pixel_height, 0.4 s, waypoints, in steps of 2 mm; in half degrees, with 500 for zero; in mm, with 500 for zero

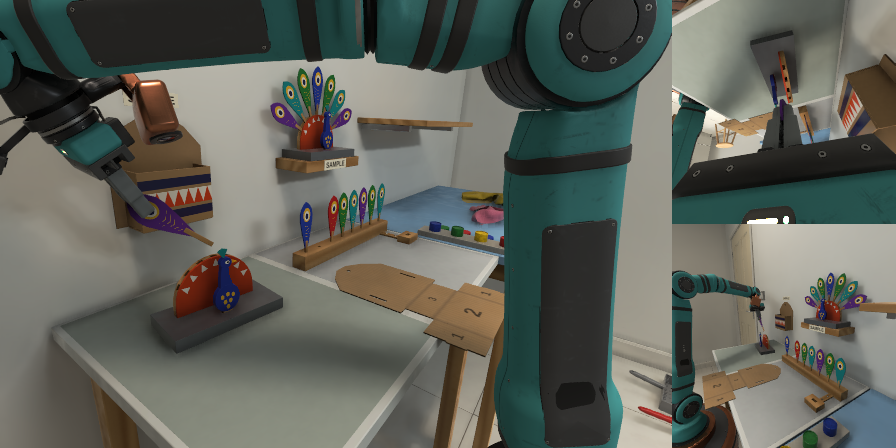R -267 133 477, 34 85 39, -74 -1 67, 3. Camera 1150, 1 29 96, 100 -4 0

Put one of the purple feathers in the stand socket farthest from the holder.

R054268475516504484497
